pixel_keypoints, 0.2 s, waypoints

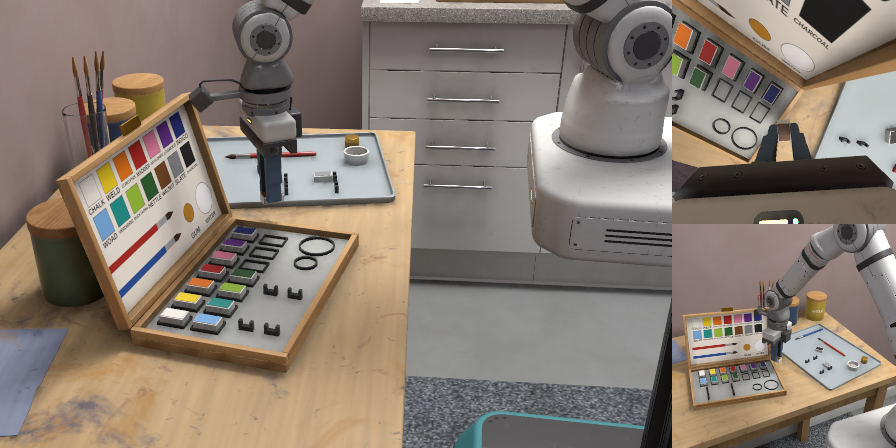R -92 -49 1159, 1 88 47, -38 -43 82, 18. Base. Camera 562, -1 -89 -46

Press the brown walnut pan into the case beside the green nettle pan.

R423343467427471475428461464 B500500500
